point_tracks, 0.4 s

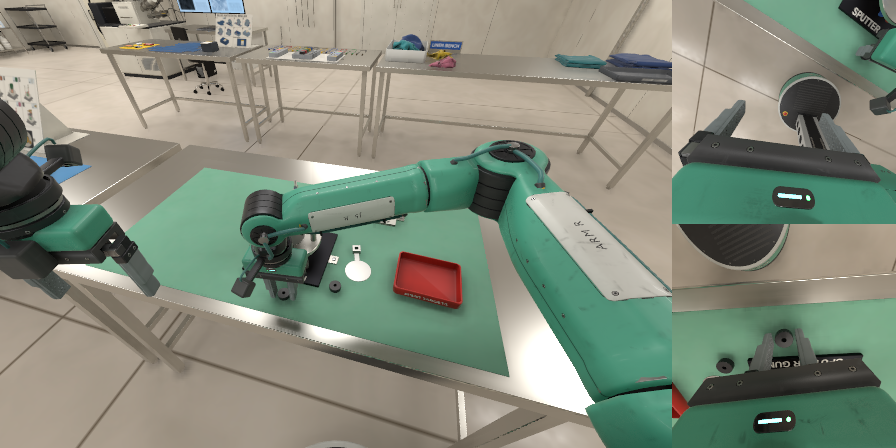R -111 145 558, 0 74 67, -99 -10 11, 33. L -307 83 347, 0 74 68, 100 -2 2, 110. Camera 503, 0 -74 -68
0: (273.5, 253.9, 0.477)
1: (294.5, 292.8, 0.555)
2: (270.6, 289.6, 0.561)
10: (31.5, 217.1, 0.266)
11: (152.5, 284.2, 0.348)
12: (51.8, 286.9, 0.345)

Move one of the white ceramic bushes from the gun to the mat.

0: (272.3, 248.6, 0.468)
1: (294.1, 289.3, 0.545)
2: (269.4, 285.3, 0.553)
10: (31.5, 217.3, 0.265)
11: (152.5, 284.4, 0.348)
12: (51.7, 287.0, 0.345)
